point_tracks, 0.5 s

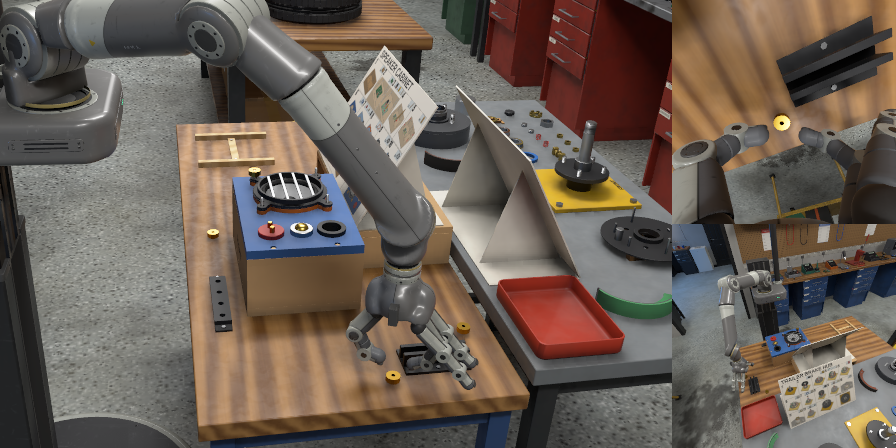R 101 236 1390, -2 88 47, 97 14 -22, 36, tips 0 -31 157, 30 122 159, 0 28 160, -30 125 157. Base. Camera 1694, 5 -88 -47
0: (399.0, 303.4, 1.334)
1: (378.8, 360.0, 1.396)
2: (411.2, 365.7, 1.384)
3: (0.000, -0.031, 0.157)
4: (0.030, 0.122, 0.159)
5: (0.000, 0.028, 0.160)
6: (-0.030, 0.125, 0.157)
base: (0.000, 0.000, 0.000)

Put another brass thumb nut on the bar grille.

0: (397.8, 308.5, 1.339)
1: (377.9, 364.7, 1.401)
2: (410.0, 370.4, 1.389)
3: (0.000, -0.031, 0.158)
4: (0.030, 0.125, 0.156)
